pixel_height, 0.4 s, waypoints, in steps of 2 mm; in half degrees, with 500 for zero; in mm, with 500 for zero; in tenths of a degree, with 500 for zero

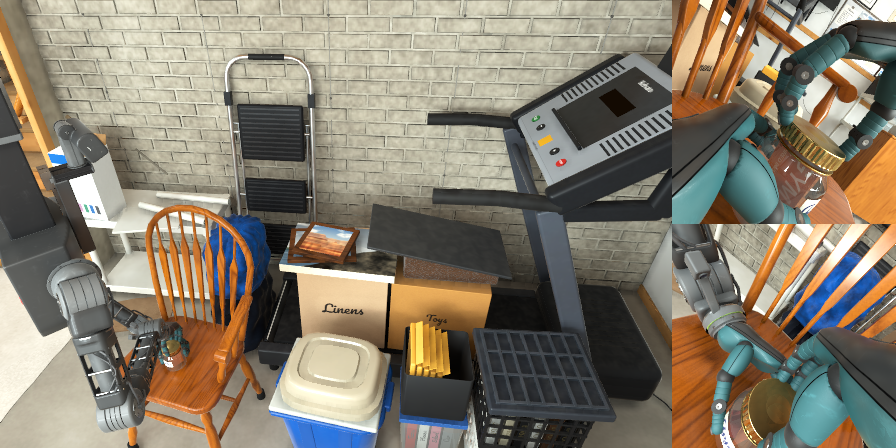R -658 1362 1176, -1 100 0, 2 0 100, 59, tips 14 4 125, 23 79 126, 4 78 125, -13 70 121. L -660 1425 1170, 39 31 -87, -92 15 -36, 71, tips 15 -6 124, 21 -93 125, 4 -91 125, -13 -90 121. Base. Camera 1931, -1 57 82, 100 2 0

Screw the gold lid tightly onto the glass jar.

R171345282500591499485t503545491i497468491m501487497r500502500 L172356253500500499485t500451487i500526499m501516498r501508500 B500500500
